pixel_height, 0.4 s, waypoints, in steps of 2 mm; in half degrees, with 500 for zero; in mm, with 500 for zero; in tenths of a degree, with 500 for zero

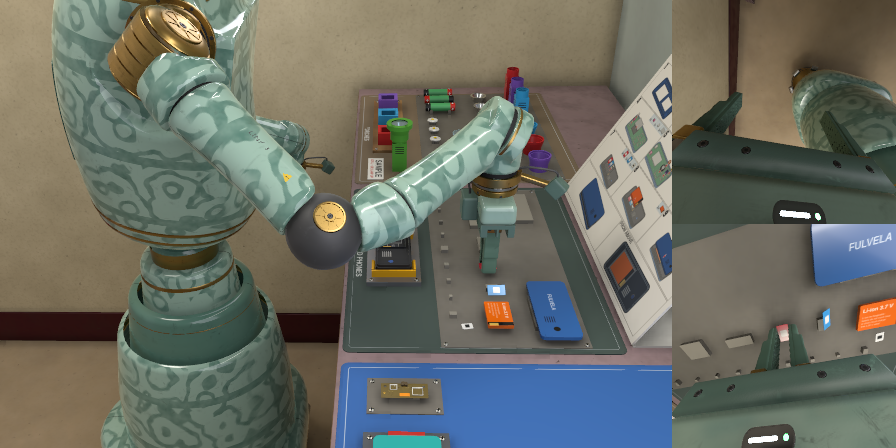R 203 613 908, -1 100 -1, -5 -1 -100, 14. L -129 863 1463, -1 100 -1, -3 -1 -100, 110. Base. Camera 1433, -2 51 86, 100 4 0

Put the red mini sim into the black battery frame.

R487257412500500500499 B500500500
